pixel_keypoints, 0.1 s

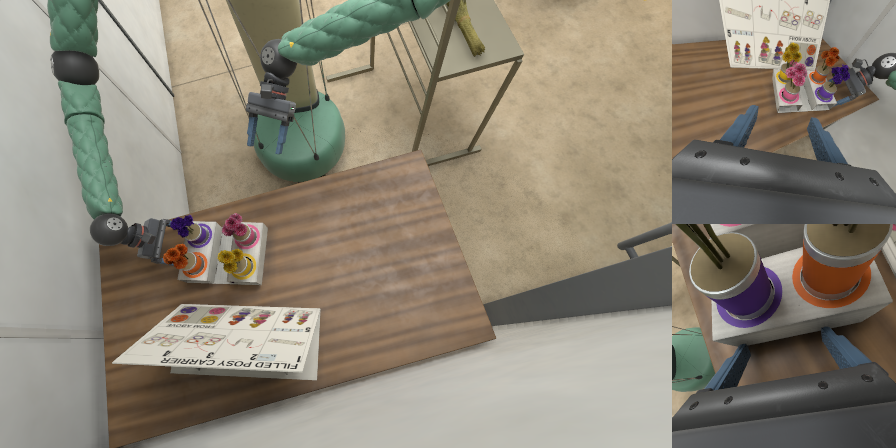R -472 69 1107, 69 25 68, -4 95 -31, 100. L -184 -204 922, -23 92 32, -94 -29 17, 70. Base. Camera 1059, -7 -31 -95

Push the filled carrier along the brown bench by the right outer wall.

R316522496358505498354561497 L436310500 B500500500
